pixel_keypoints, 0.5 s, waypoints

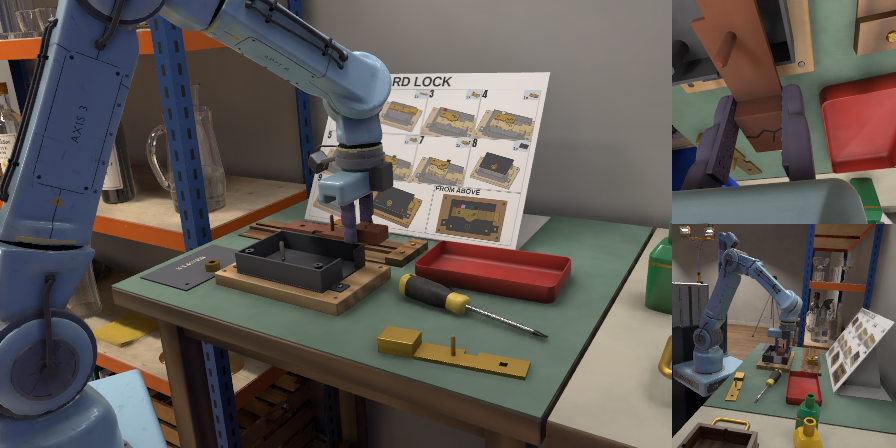R 41 3 883, 7 95 31, 57 -30 77, 32. Base. Camera 375, -7 -94 -32

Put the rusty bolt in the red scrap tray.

R669374465666505479671498454 B500500500
